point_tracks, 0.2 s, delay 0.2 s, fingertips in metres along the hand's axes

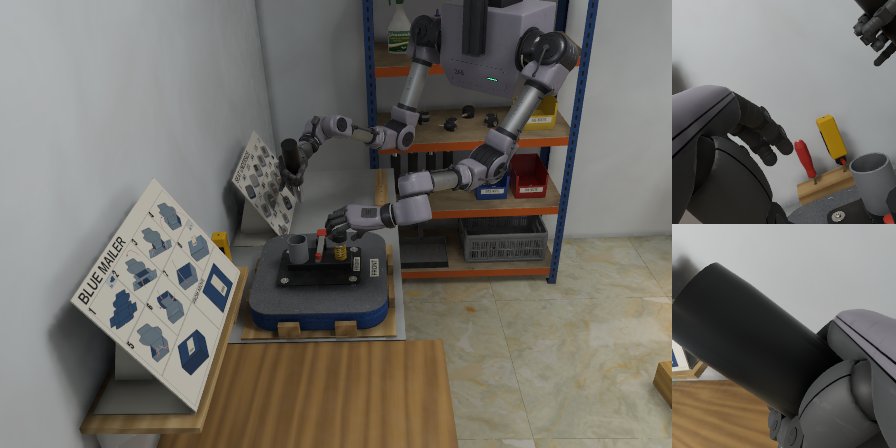R -118 -133 1714, 19 78 -60, -98 20 -4, 0, tips 15 40 119, 21 51 121, 5 46 121, -11 48 118, -38 96 106. L 18 20 1622, -50 56 66, 86 41 30, 60, tips 15 -9 125, 24 -85 126, 5 -85 125, -14 -85 122, -36 -85 110. Base. Camera 1143, -7 -85 -52
0: (288.2, 147.6, 1.786)
1: (297.4, 176.2, 1.715)
2: (290.6, 177.6, 1.714)
3 thumb: (0.015, 0.040, 0.119)
4 index: (0.021, 0.051, 0.121)
5 middle: (0.005, 0.046, 0.121)
6 ring: (-0.011, 0.048, 0.118)
7 little: (-0.038, 0.096, 0.106)
10: (365.2, 204.9, 1.542)
11: (354.2, 236.3, 1.634)
12: (329.0, 224.3, 1.609)
13 thumb: (0.015, -0.009, 0.125)
14 index: (0.024, -0.085, 0.126)
15 middle: (0.005, -0.085, 0.125)
16 ring: (-0.014, -0.085, 0.122)
17 little: (-0.036, -0.085, 0.110)
base: (0.000, 0.000, 0.000)

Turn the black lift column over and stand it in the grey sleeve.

0: (285.4, 160.5, 1.733)
1: (294.9, 181.4, 1.640)
2: (287.7, 182.7, 1.637)
3 thumb: (0.017, 0.061, 0.111)
4 index: (0.020, 0.043, 0.118)
5 middle: (0.005, 0.044, 0.120)
6 ring: (-0.011, 0.045, 0.118)
7 little: (-0.040, 0.097, 0.106)
10: (364.9, 204.9, 1.541)
11: (353.9, 236.2, 1.633)
12: (328.9, 224.2, 1.609)
13 thumb: (0.015, -0.010, 0.124)
14 index: (0.024, -0.084, 0.126)
16 ring: (-0.014, -0.084, 0.122)
